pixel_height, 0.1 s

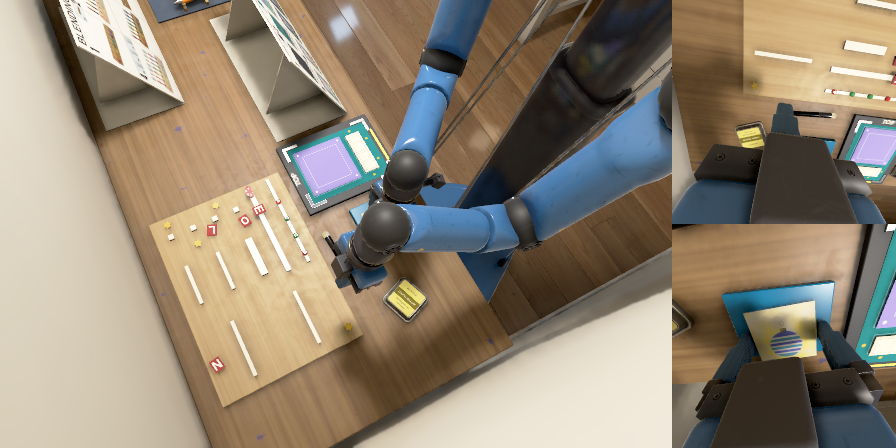R 180 995 431, 1 100 0, -52 0 85, 94. L 74 888 259, -19 98 -8, -42 0 91, 0. Base. Camera 1022, 6 92 39, 100 -6 0

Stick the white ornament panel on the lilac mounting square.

R387219027500500500486 L344279134500500500501 B500500500
